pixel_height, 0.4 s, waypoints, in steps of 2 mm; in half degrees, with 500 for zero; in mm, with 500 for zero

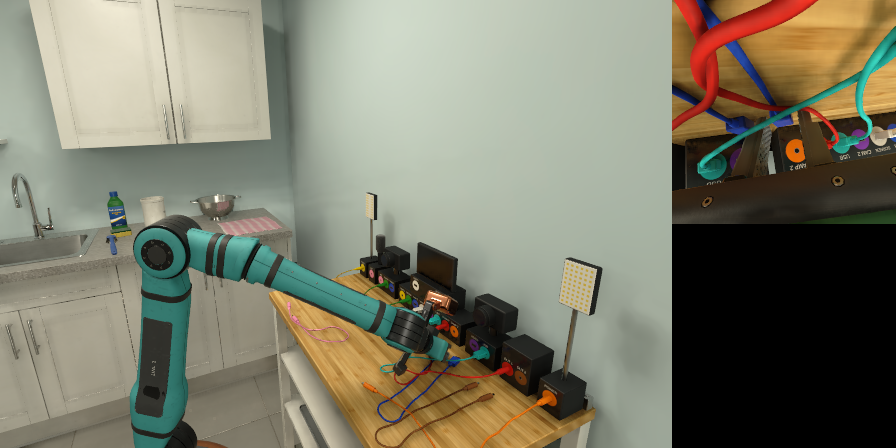R 258 605 859, 53 65 54, -72 0 70, 29. Camera 1482, -1 27 96, 100 3 0

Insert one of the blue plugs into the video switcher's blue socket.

R438351439500500500481
